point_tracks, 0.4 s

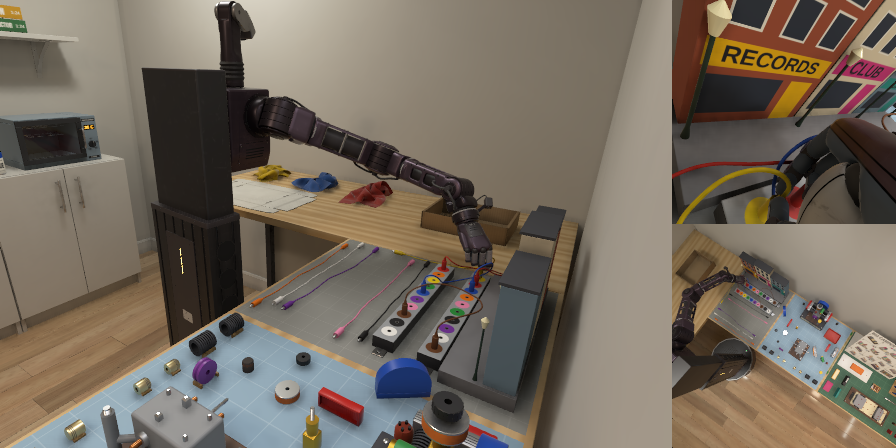R 353 109 990, 15 92 37, 13 35 -93, 0, tips 15 30 91, 16 45 92, 6 36 54, -8 33 49, -18 33 44. Base. Camera 490, 3 -94 -35
0: (479.5, 222.5, 0.946)
1: (478.5, 266.0, 0.999)
2: (482.3, 269.7, 0.980)
3: (0.015, 0.030, 0.091)
4: (0.016, 0.045, 0.092)
5: (0.006, 0.036, 0.054)
6: (-0.008, 0.033, 0.049)
7: (-0.018, 0.033, 0.044)
base: (0.000, 0.000, 0.000)

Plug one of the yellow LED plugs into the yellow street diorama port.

0: (478.1, 229.4, 0.951)
1: (477.2, 272.3, 1.005)
2: (480.9, 276.2, 0.986)
3: (0.015, 0.039, 0.087)
4: (0.017, 0.037, 0.087)
5: (0.006, 0.037, 0.053)
6: (-0.008, 0.034, 0.048)
7: (-0.018, 0.034, 0.044)
